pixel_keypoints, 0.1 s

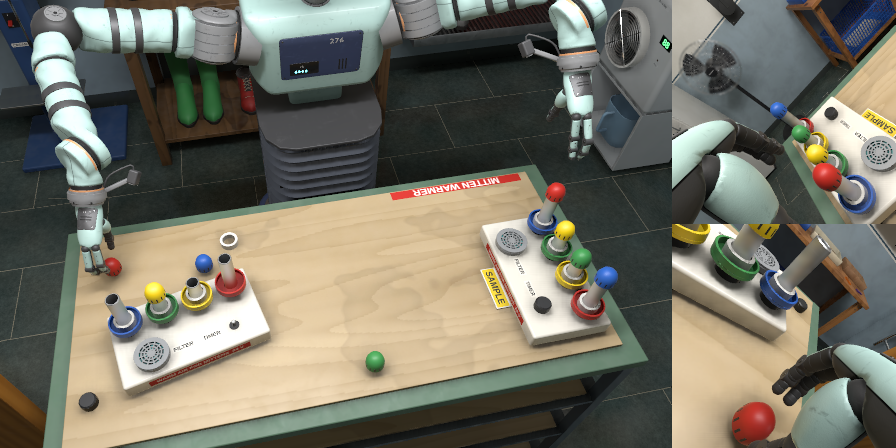R -438 63 1076, 0 61 79, -5 79 -61, 41, tips 12 12 104, 20 66 105, 5 66 106. L 405 -159 1008, 0 62 79, -20 -77 61, 81, tips 13 10 103, 18 -89 104, 3 -90 105. Base. Camera 1806, 0 -62 -79

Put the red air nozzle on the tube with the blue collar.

R253498513279539509270573514t500506500i500495500m501495500 L747286500 B500500500
